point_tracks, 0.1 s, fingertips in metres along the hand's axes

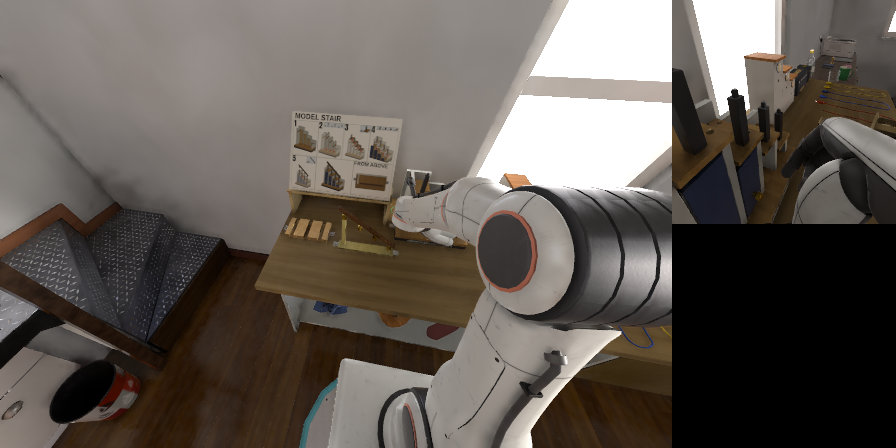R 342 13 830, 5 21 98, 100 5 -6, 42, tips 21 23 177, 22 112 178, 9 62 106, -14 57 94, -30 55 85. Base. Camera 718, 0 -70 -71
0: (440.6, 219.1, 0.713)
1: (418.6, 226.0, 0.832)
2: (435.8, 226.9, 0.828)
3 thumb: (0.021, 0.023, 0.177)
4 index: (0.022, 0.112, 0.178)
5 middle: (0.009, 0.062, 0.106)
6 ring: (-0.014, 0.057, 0.094)
7 little: (-0.030, 0.055, 0.085)
base: (0.000, 0.000, 0.000)

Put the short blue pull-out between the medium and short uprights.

0: (458.9, 226.8, 0.679)
1: (433.7, 232.9, 0.798)
2: (452.0, 234.6, 0.793)
4 index: (0.022, 0.111, 0.178)
5 middle: (0.008, 0.062, 0.105)
6 ring: (-0.014, 0.057, 0.093)
